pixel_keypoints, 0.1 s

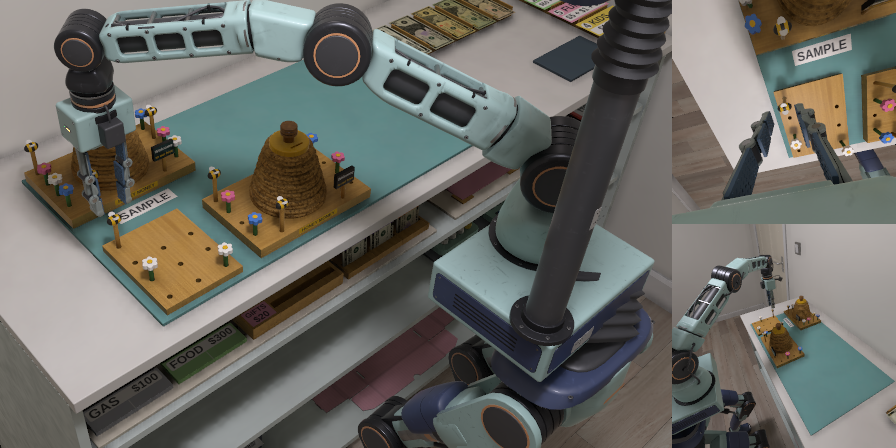R -362 -45 1346, -5 74 67, 73 -43 53, 37. Base. Camera 1021, 5 -74 -67

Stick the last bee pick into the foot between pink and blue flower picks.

R264365501 B500500500
